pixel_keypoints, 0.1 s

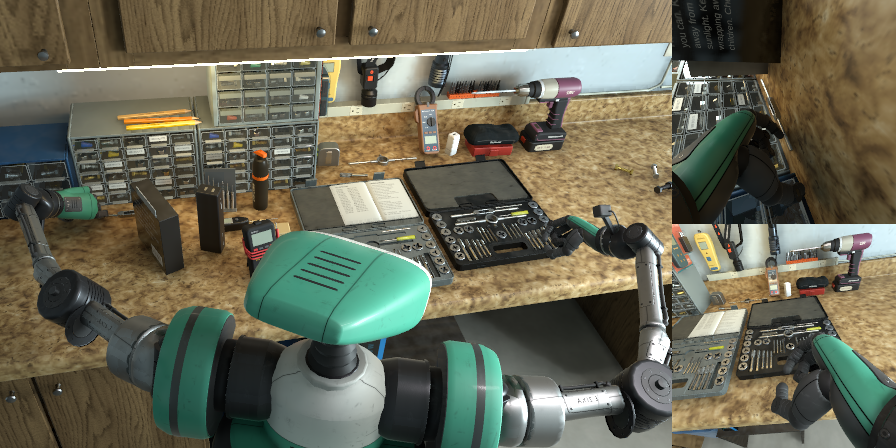R 451 50 1401, -72 47 51, 10 -65 75, 5, tips 17 32 107, 18 62 108, 6 43 74, -10 40 66, -21 39 59. L -608 -22 1548, -29 9 95, -95 10 -30, 47, tips 16 -5 123, 15 -89 124, 6 -44 74, -10 -40 66, -21 -39 59. Base. Camera 1070, 8 -75 -66

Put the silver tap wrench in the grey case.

R754494500704539498702525502t500499499i500500500m500500500r500500500l500500500 L236481494228491495254488494t500500500i501501501m500500500r500500500l500500499
